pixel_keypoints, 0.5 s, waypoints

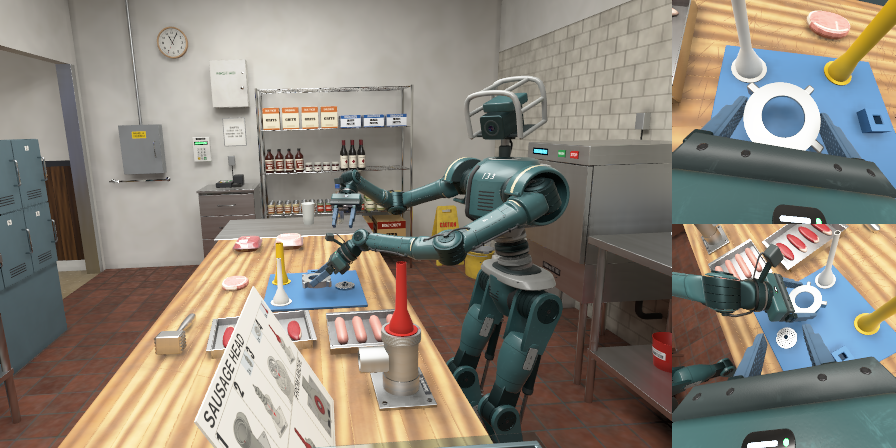R 24 0 1623, -16 84 -52, -96 -2 26, 51. L -66 183 1534, -75 62 21, 11 -20 97, 98. Base. Camera 567, -3 -98 -21

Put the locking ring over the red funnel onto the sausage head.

R510458500 L529484435500516426502527427 B500500500
